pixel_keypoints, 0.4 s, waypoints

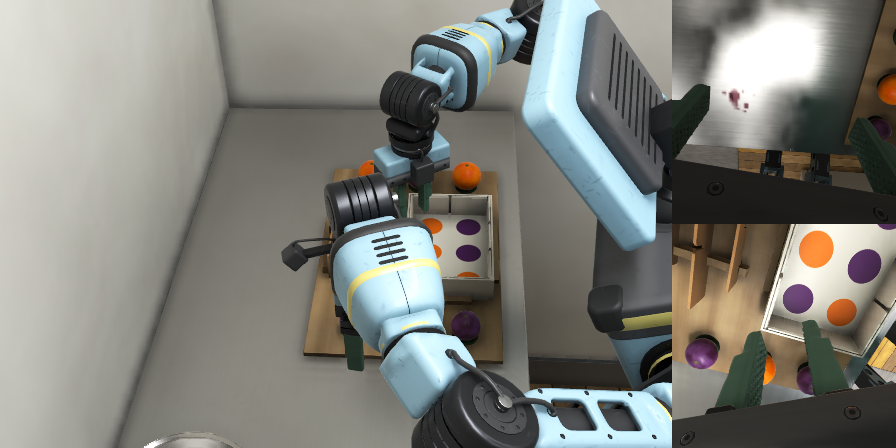R 125 -29 1521, 7 75 66, 91 -32 27, 30. L 40 135 1225, 6 75 66, 24 -66 71, 110. Base. Camera 2074, -6 -75 -66

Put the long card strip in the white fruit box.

R518399560506481562535481551 L525554500
